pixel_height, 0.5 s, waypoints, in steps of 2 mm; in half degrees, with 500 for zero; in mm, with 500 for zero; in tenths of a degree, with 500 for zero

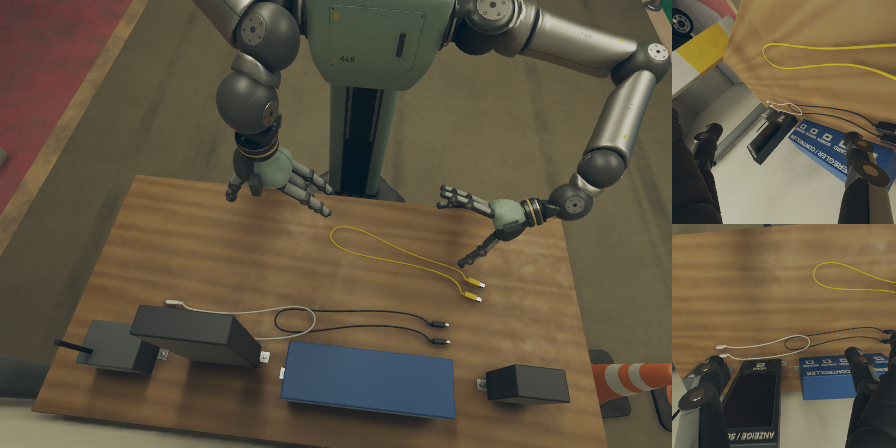R -103 572 351, 0 100 0, 100 0 -10, 126, tips 0 -76 145, 23 102 129, 0 74 147, -23 102 129. L 287 736 366, -87 49 -8, 41 62 -67, 126, tips 0 76 145, 23 -102 129, 0 -74 147, -23 -102 129. Base. Camera 1724, 2 88 47, 100 -2 0

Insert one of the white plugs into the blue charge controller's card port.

R255208564502472502492t500508500i500499501m500492500r500499501 L455235495500500500492t500492500i500499500m500508500r500499500 B500500500
